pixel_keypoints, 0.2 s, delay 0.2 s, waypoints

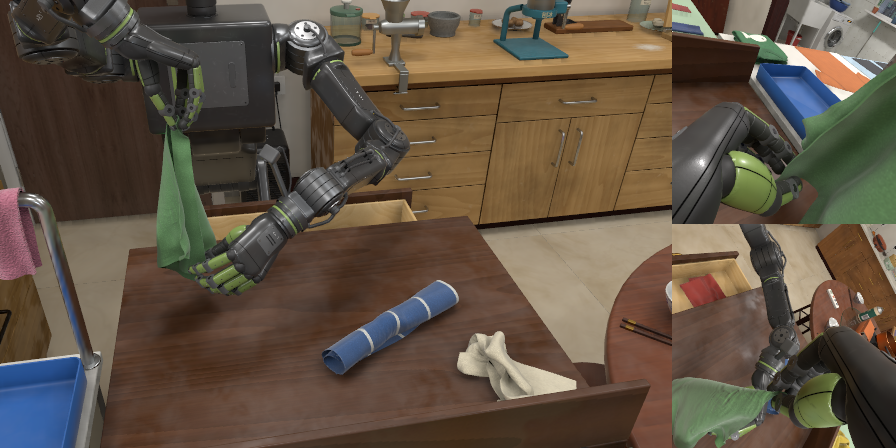R -225 -149 858, 7 91 42, 83 -29 48, 0, tips 12 42 124, 22 50 125, 3 50 126, -13 47 121, -27 49 109. L -213 67 950, -87 38 32, 8 -54 84, 9, tips 15 -33 124, 21 -57 126, 4 -57 125, -13 -57 122, -28 -59 109. Base. Camera 1496, 1 -84 -54

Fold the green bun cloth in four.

R325211500334345498350339501t503513496i498492497m501496498r500501500l500501500 L427520498366556496362568503t500494500i500508500m500508500r500508500l500508500 B500500500
